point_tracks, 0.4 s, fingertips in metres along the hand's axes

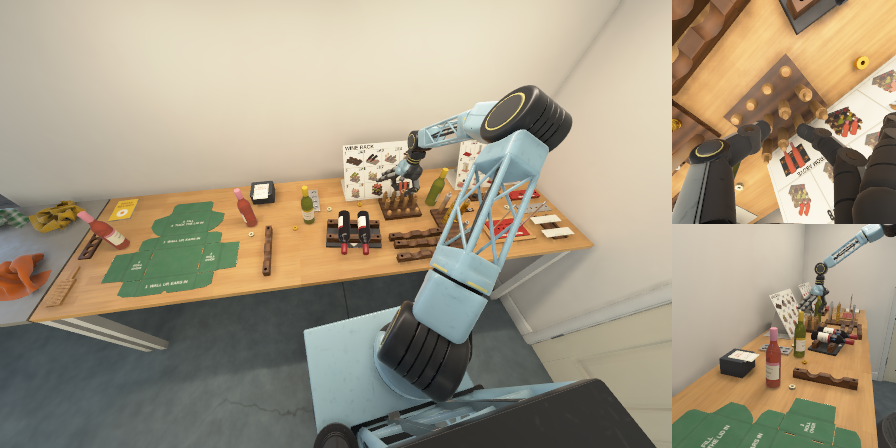R 331 -172 1130, -5 59 80, -79 -51 33, 35, tips 0 -30 176, 30 125 157, 0 28 178, -30 125 156. Base. Camera 922, 0 -62 -78
0: (407.9, 170.2, 1.034)
1: (405.5, 191.4, 1.121)
2: (395.8, 186.4, 1.139)
3 thumb: (0.000, -0.030, 0.176)
4 index: (0.030, 0.125, 0.157)
5 middle: (0.000, 0.028, 0.178)
6 ring: (-0.030, 0.125, 0.156)
base: (0.000, 0.000, 0.000)

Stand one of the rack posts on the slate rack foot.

0: (404.1, 178.1, 1.074)
1: (401.0, 197.4, 1.163)
2: (393.7, 193.6, 1.177)
3 thumb: (0.000, -0.027, 0.175)
4 index: (0.030, 0.124, 0.157)
5 middle: (0.000, 0.023, 0.177)
6 ring: (-0.030, 0.123, 0.158)
